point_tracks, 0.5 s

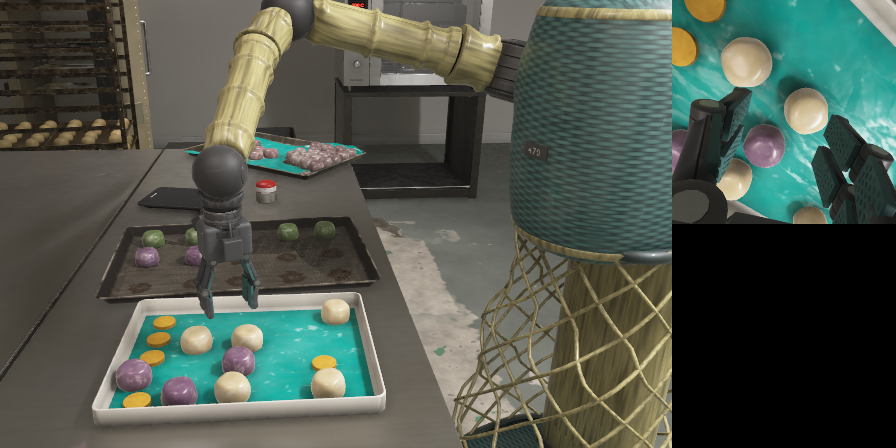R -187 132 1052, -1 93 37, 89 -16 42, 65. Base. Camera 614, 1 -93 -37
0: (223.4, 234.9, 1.008)
1: (203.7, 303.9, 1.034)
2: (250.7, 293.6, 1.070)
base: (0.000, 0.000, 0.000)

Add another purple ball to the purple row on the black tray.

0: (232.4, 259.3, 0.959)
1: (211.2, 331.2, 0.985)
2: (260.3, 319.6, 1.021)
